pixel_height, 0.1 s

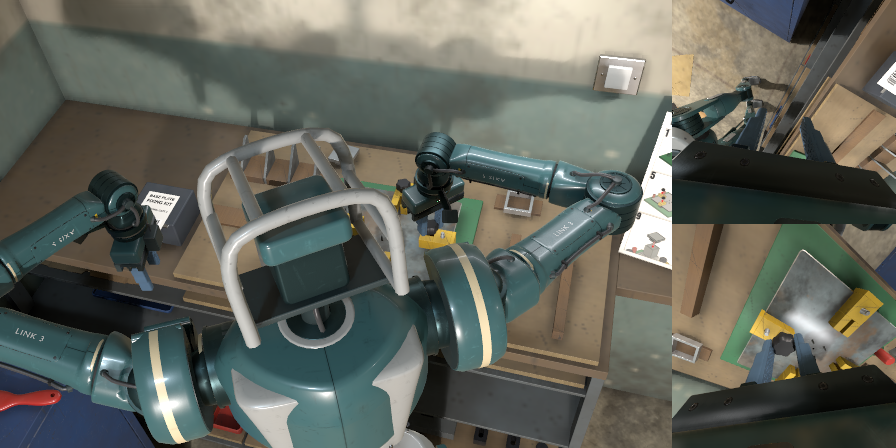R 83 1147 971, -4 100 7, -88 0 -47, 29. L -435 1059 825, 0 100 0, 5 0 100, 48. Base. Camera 1280, -7 76 65, 100 9 0

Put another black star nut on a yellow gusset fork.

R407233141501475501471 L149271221 B500500500
